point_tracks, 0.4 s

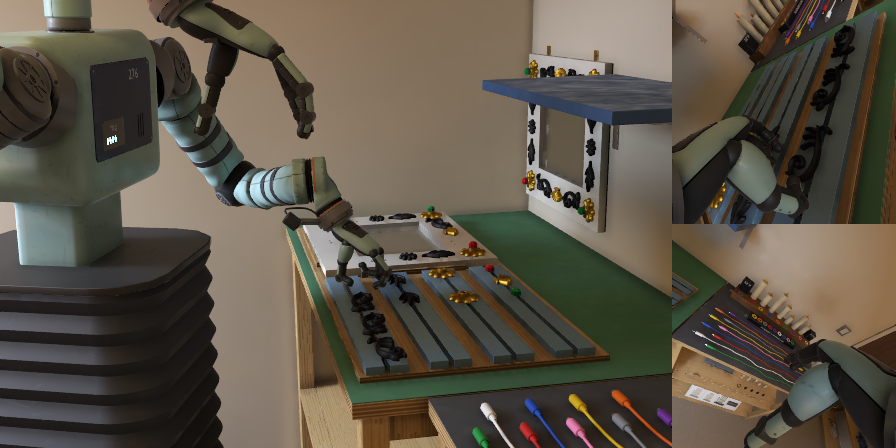R -77 -92 787, 3 97 25, 98 2 -21, 81, tips 13 -10 103, 18 89 104, 3 90 105. L 46 108 1424, 3 97 25, -91 -7 40, 21, tips 13 -16 91, 13 -63 92, 5 -37 62. Base. Camera 495, -3 -97 -24
0: (244.1, -10.7, 0.757)
1: (200.5, 124.2, 0.798)
2: (304.8, 123.7, 0.776)
3: (0.013, -0.010, 0.103)
4: (0.018, 0.089, 0.104)
5: (0.003, 0.090, 0.105)
10: (360.6, 217.7, 1.394)
11: (351.1, 286.1, 1.432)
12: (373.8, 288.6, 1.415)
13: (0.013, -0.016, 0.091)
14: (0.013, -0.063, 0.092)
15: (0.005, -0.037, 0.062)
base: (0.000, 0.000, 0.000)

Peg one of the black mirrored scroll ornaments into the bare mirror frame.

0: (244.0, -11.0, 0.758)
1: (200.5, 123.8, 0.798)
2: (304.7, 123.1, 0.777)
10: (361.0, 218.8, 1.396)
11: (351.4, 287.2, 1.433)
12: (374.1, 289.7, 1.417)
14: (0.014, -0.063, 0.092)
15: (0.005, -0.036, 0.062)
